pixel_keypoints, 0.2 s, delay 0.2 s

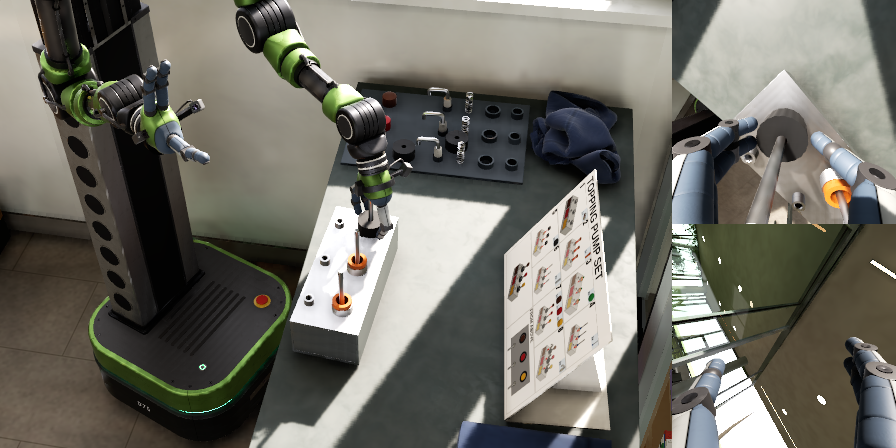R -236 -166 1466, 41 -9 -91, -44 -89 -12, 126, tips 0 -75 146, 12 74 147, -12 74 147. L 73 -9 1990, -3 62 79, 45 71 -54, 58, tips 0 38 145, 12 -37 146, -12 -37 147. Base. Camera 1551, -3 -70 -71

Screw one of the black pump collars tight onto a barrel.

R324356500366400500322270500t500500500i500500500m500500500 L538436501542510502527475499t500495500i500505500m500505500 B500500500
